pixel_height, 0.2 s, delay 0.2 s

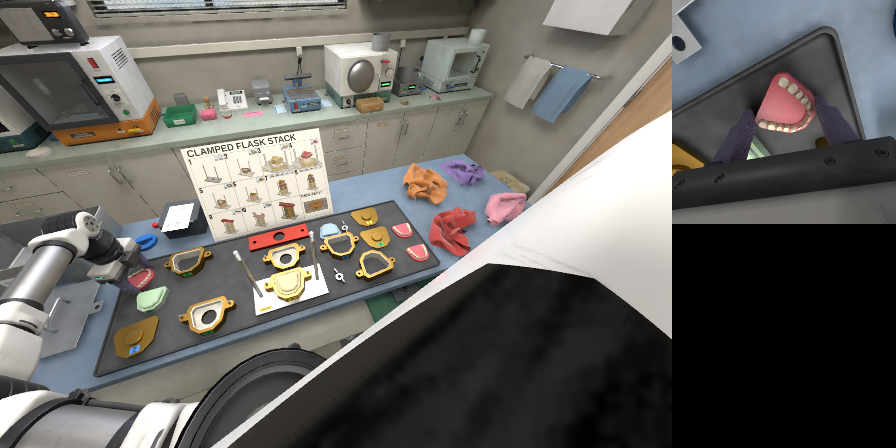R -565 590 314, 1 100 0, -8 0 100, 68. Base. Camera 611, 0 75 66, 100 0 0

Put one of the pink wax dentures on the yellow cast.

R128263101499511500496
